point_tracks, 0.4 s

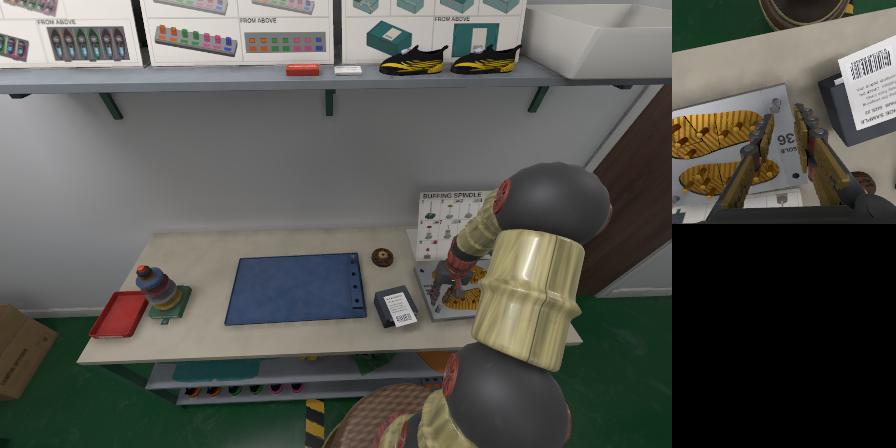R 357 254 923, 0 70 72, -100 -7 7, 27. Base. Camera 951, 0 -70 -71
0: (449.1, 277.6, 0.837)
1: (445.5, 297.3, 0.921)
2: (431.5, 296.1, 0.925)
base: (0.000, 0.000, 0.000)

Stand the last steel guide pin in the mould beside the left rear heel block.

0: (421.2, 261.7, 0.877)
1: (420.1, 282.1, 0.961)
2: (406.8, 281.0, 0.964)
